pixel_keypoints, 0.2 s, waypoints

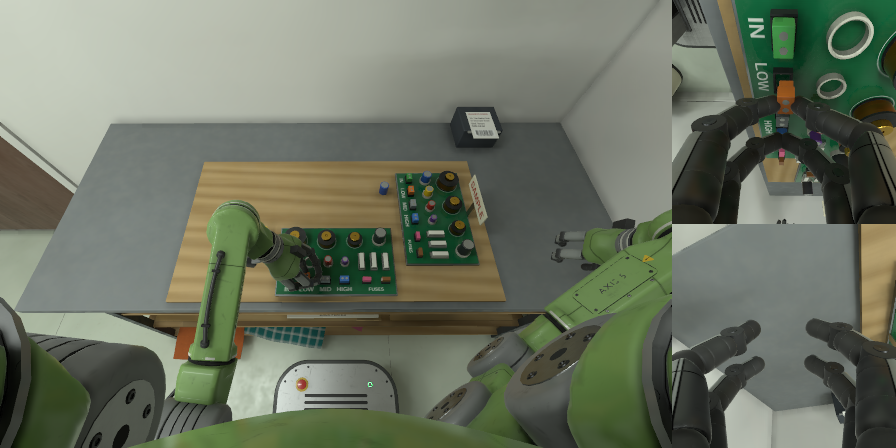R 515 66 655, 12 19 98, -94 -29 17, 37, tips 18 -27 146, 18 26 146, -18 26 147, -18 -26 147. L -58 116 706, 44 44 78, 0 -87 49, 7, tips 18 12 146, 18 -10 146, -18 -6 145, -18 3 145. Base. Head 0 60. Camera 736, 0 -50 -87

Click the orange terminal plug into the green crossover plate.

R780535500749549501724539499i500500500m500500500r500500500 L444547502474568500474580505t500470482i500542469m500540469r500461467 B500500500
